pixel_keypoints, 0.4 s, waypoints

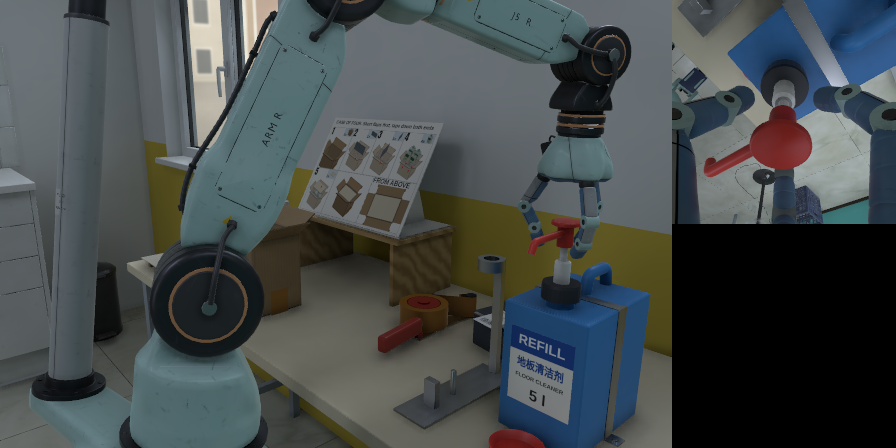R 326 24 784, -1 96 27, 89 13 -43, 52, tips 0 -34 146, 29 17 146, -30 17 147. Base. Camera 524, -1 -97 -24

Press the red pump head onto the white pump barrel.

R738342482697467486761477478t500494500i506503501m495502500 B499500500
